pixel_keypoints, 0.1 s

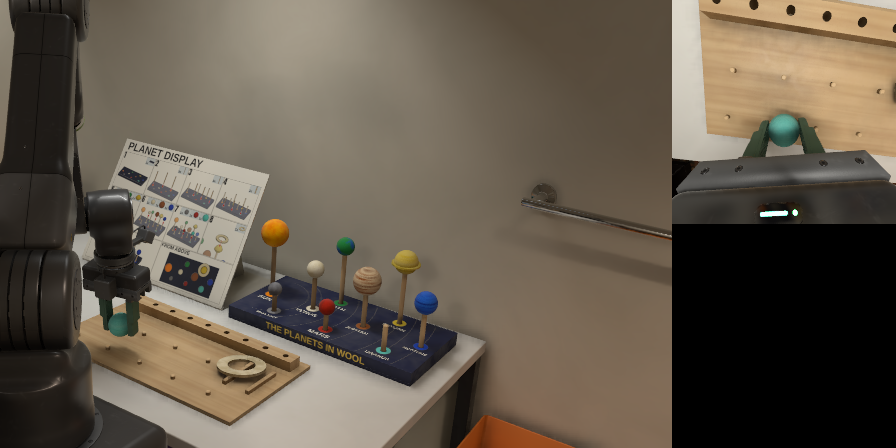R -390 183 1408, -4 91 41, 94 18 -29, 41. Base. Camera 731, 7 -94 -34

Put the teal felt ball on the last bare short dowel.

R309553500300636499326646500 B500500500
